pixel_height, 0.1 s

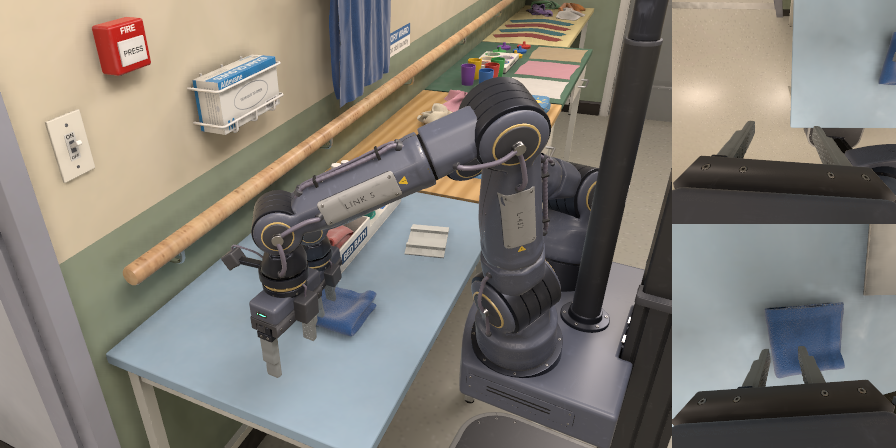R -57 766 988, 9 98 16, 49 -18 85, 39. L -93 610 675, 0 100 0, 53 0 85, 81. Base. Camera 830, -2 50 86, 100 4 0

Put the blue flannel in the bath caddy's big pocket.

R324310044499499500500 L291348220500500500500
